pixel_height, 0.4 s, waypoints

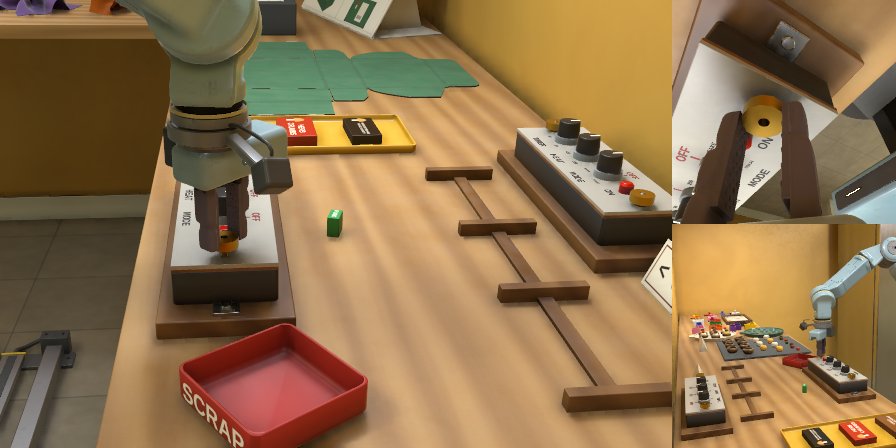R -100 312 646, 0 100 0, -62 0 -78, 23. Camera 398, 1 42 91, 100 -3 0

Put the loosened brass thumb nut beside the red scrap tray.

R217218101500522500490
